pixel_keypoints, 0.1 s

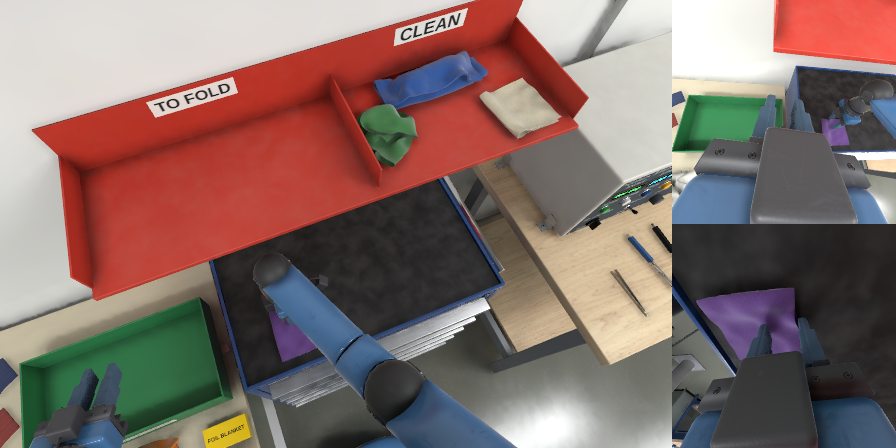R -110 210 976, 6 52 85, -37 -78 50, 39. L -350 230 602, -19 -50 84, 97 -22 9, 24. Base. Camera 991, -2 -44 -90

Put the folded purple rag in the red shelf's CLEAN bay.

R447603504459648503450611506 L238846500 B500500500
